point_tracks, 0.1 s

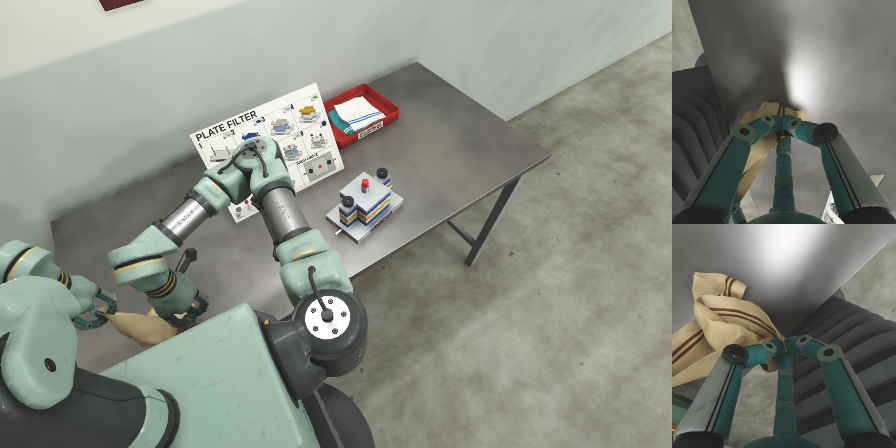R -326 202 789, 5 57 82, 71 56 -43, 1, tips 0 -8 145, 9 4 146, -5 5 146. L -535 210 796, 5 57 82, -88 -37 31, 0, tips 0 5 147, 4 -4 147, -10 -6 146. Base. Camera 913, -5 -57 -82
0: (167.9, 290.1, 0.691)
1: (189.0, 308.9, 0.794)
2: (193.9, 314.9, 0.785)
3: (0.000, -0.008, 0.145)
4: (0.009, 0.004, 0.146)
5: (-0.005, 0.005, 0.146)
10: (65.8, 293.4, 0.697)
11: (98.6, 312.6, 0.799)
12: (104.5, 316.5, 0.793)
13: (0.000, 0.005, 0.147)
14: (0.004, -0.004, 0.147)
15: (-0.010, -0.006, 0.146)
base: (0.000, 0.000, 0.000)

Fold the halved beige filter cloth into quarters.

0: (174.6, 278.6, 0.679)
1: (190.8, 293.0, 0.792)
2: (204.7, 311.8, 0.764)
3: (0.000, 0.020, 0.124)
4: (-0.027, -0.016, 0.111)
5: (0.030, -0.018, 0.109)
10: (65.3, 289.4, 0.677)
11: (90.5, 307.2, 0.783)
12: (114.0, 316.0, 0.768)
13: (0.000, -0.026, 0.122)
14: (-0.032, 0.018, 0.108)
15: (0.026, 0.015, 0.112)
